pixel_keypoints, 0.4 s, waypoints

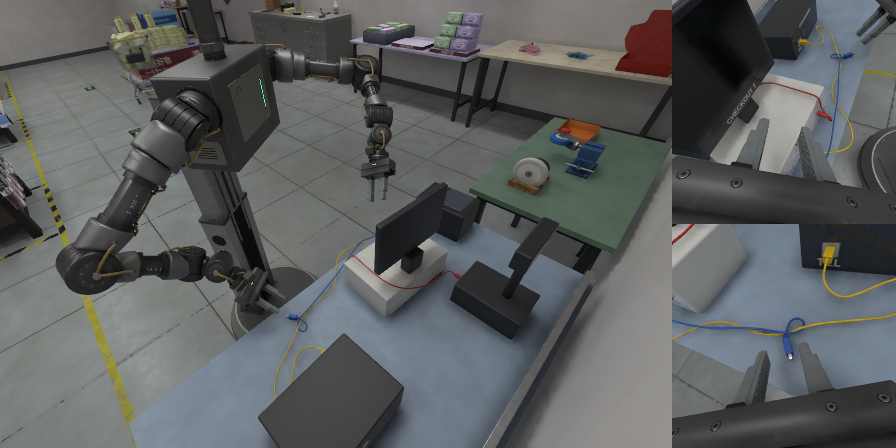R -180 246 939, 76 58 28, -26 67 -69, 36. L 137 -90 1009, -5 98 -17, -75 7 66, 36. Base. Camera 871, -6 -74 -67

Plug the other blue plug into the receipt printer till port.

R410591509446610506439633505 L540407498531460497545457497 B500500500
